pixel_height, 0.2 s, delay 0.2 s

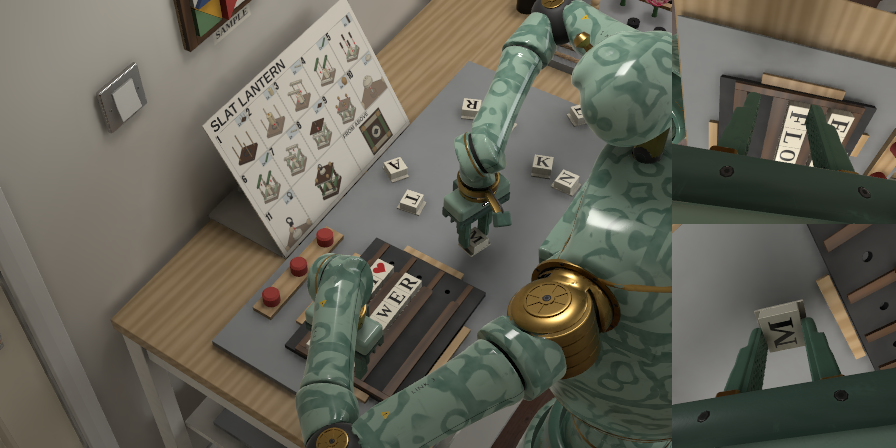R 169 1377 1129, 0 100 2, -81 1 -58, 33. L -54 1336 846, 0 100 1, -81 0 59, 44. Base. Camera 1457, -4 76 64, 100 5 0

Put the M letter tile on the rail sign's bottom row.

R463247080499408499490 L346361122
